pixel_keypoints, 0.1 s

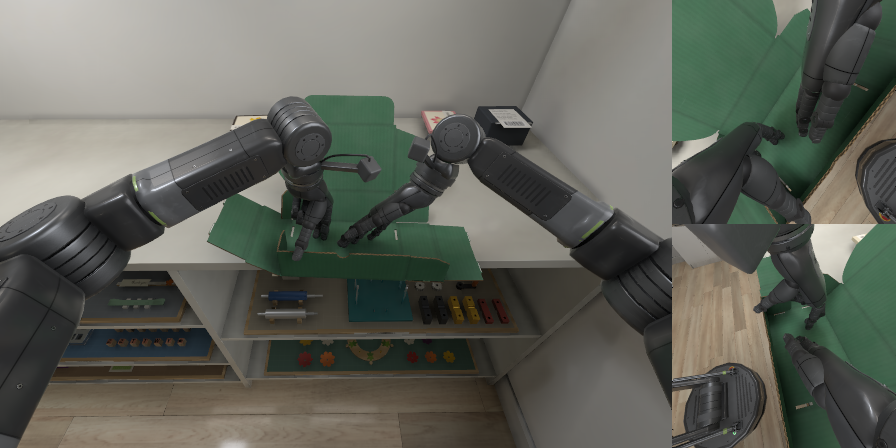R 92 64 512, -2 100 6, -78 -5 63, 30, tips 55 104 75, 27 144 97, 5 153 102, -18 146 96, -39 120 88. L -48 35 549, -21 92 32, -28 26 -93, 96, tips 16 15 122, 24 -106 124, 6 -105 125, -10 -40 66, -21 -39 60. Base. Head 0 36. Camera 1275, 0 -71 -70

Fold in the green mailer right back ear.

R554444498569550478545548477t501501499i500499500m500500500r479481512l499502497 L486440519461547515483521506t498489503i500500500m501498501r500500500l500500500 B500500500 E501500
